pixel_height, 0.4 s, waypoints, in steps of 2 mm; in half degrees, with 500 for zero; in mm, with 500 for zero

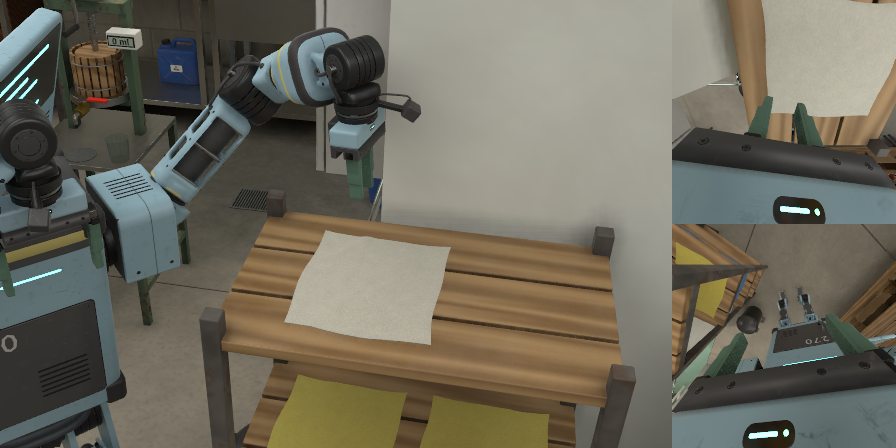R -379 654 905, 0 100 0, -84 0 -55, 110. L 48 654 1147, 8 100 -2, -42 1 -91, 32. Camera 2078, 0 54 84, 100 -1 0

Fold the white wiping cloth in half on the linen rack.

R053271712 L386220677495476491500
